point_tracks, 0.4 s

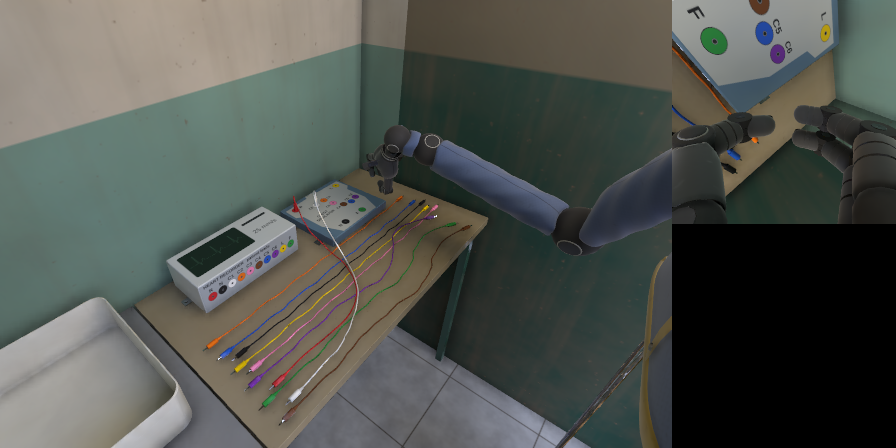R 147 -157 1314, -10 32 94, -30 -91 28, 19, tips 0 -21 158, 15 20 160, -15 21 160. Base. Camera 778, -2 -80 -60
0: (384.7, 162.0, 1.201)
1: (378.8, 183.1, 1.309)
2: (375.0, 173.3, 1.320)
3: (0.000, -0.021, 0.158)
4: (0.015, 0.020, 0.160)
5: (-0.015, 0.021, 0.160)
base: (0.000, 0.000, 0.000)

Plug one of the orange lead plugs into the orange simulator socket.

0: (395.5, 158.8, 1.236)
1: (396.8, 183.1, 1.333)
2: (389.0, 176.4, 1.349)
4: (0.015, 0.021, 0.160)
